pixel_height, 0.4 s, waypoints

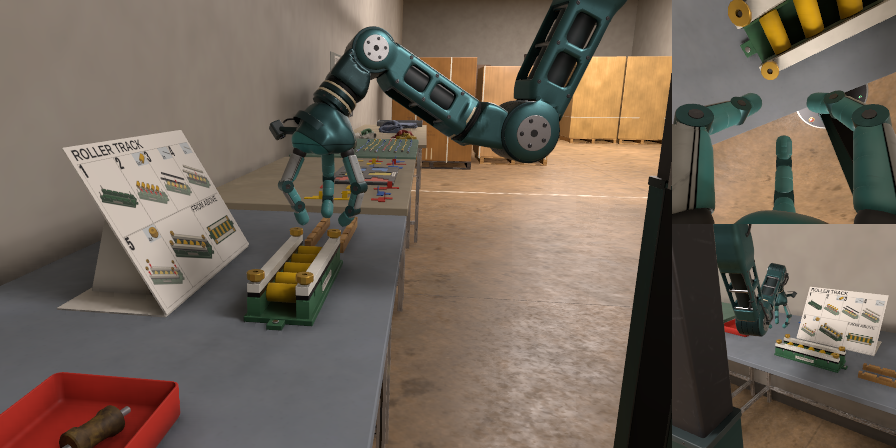R -16 177 808, -1 100 0, 91 1 43, 52, tips 0 -34 153, 30 17 152, -30 17 152. Base. Camera 349, 0 23 97, 100 0 0

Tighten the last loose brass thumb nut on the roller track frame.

R356180220500495499501t500501499i499500500m500501500 B500500500
